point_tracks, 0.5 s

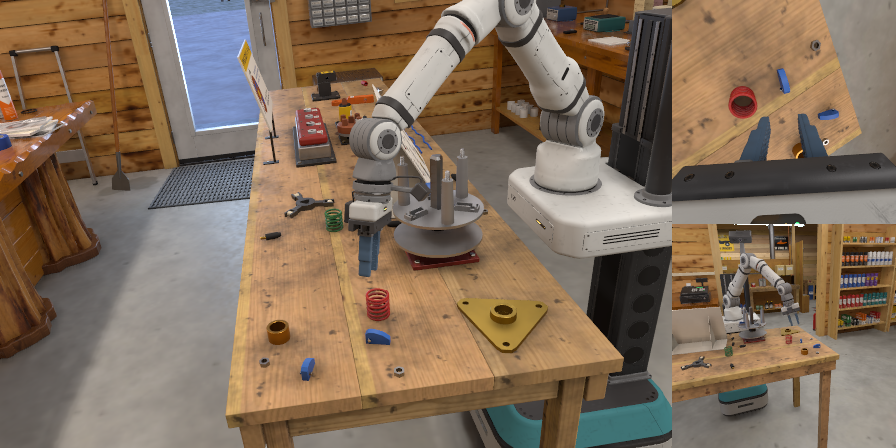R 58 75 954, -4 98 22, -34 19 -92, 32. Base. Camera 638, -9 -89 -45
0: (371.1, 198.9, 0.928)
1: (371.6, 261.5, 0.978)
2: (363.1, 269.2, 0.930)
base: (0.000, 0.000, 0.000)

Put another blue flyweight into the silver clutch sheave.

0: (354.7, 249.6, 0.903)
1: (369.3, 300.1, 0.974)
2: (364.5, 317.3, 0.929)
